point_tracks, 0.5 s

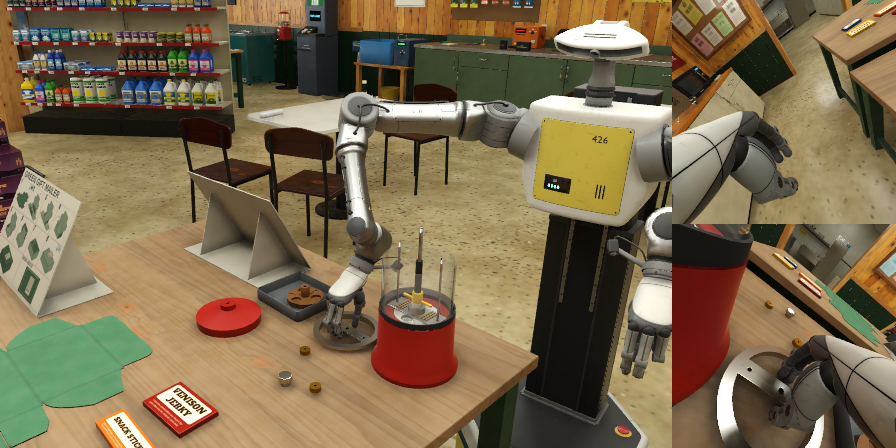R 27 259 1441, 0 93 37, -74 25 -63, 43, tips 14 21 134, 25 81 136, 7 81 135, -11 43 71. L 514 237 992, 0 93 37, 50 -32 81, 30, tips 15 -27 134, 25 -73 135, 7 -74 135, -11 -44 71. Base. Camera 794, 0 -93 -37
0: (346.1, 283.8, 1.396)
1: (354.9, 321.7, 1.461)
2: (336.6, 331.0, 1.421)
3: (0.014, 0.021, 0.134)
4: (0.025, 0.081, 0.136)
5: (0.007, 0.081, 0.135)
6: (-0.011, 0.043, 0.071)
10: (646.3, 299.1, 0.947)
11: (633.9, 353.0, 1.012)
12: (631.5, 367.9, 0.971)
13: (0.015, -0.027, 0.134)
14: (0.025, -0.073, 0.135)
15: (0.007, -0.074, 0.135)
16: (-0.011, -0.044, 0.071)
base: (0.000, 0.000, 0.000)

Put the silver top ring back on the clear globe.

0: (346.2, 283.8, 1.396)
1: (352.9, 322.8, 1.456)
2: (338.9, 329.9, 1.426)
3: (0.015, 0.027, 0.134)
4: (0.025, 0.071, 0.135)
5: (0.007, 0.071, 0.135)
10: (646.4, 299.0, 0.947)
11: (633.9, 352.9, 1.012)
12: (631.6, 367.9, 0.971)
14: (0.026, -0.072, 0.135)
